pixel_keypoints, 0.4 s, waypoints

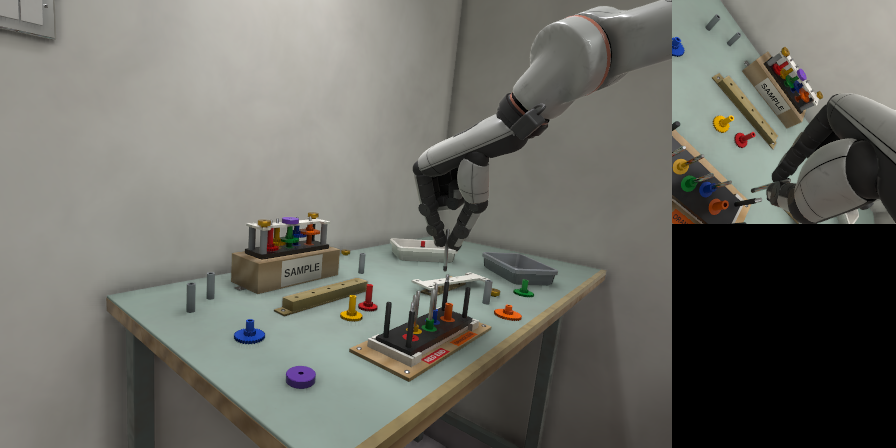R 173 19 632, 6 90 44, -77 -23 59, 0, tips 21 55 176, 23 77 179, 9 64 89, -14 60 80, -31 59 72. Base. Camera 1065, 7 -98 -17

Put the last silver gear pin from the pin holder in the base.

R620437495t502513496i502488496m500500500r500500500l501500500 B500500500
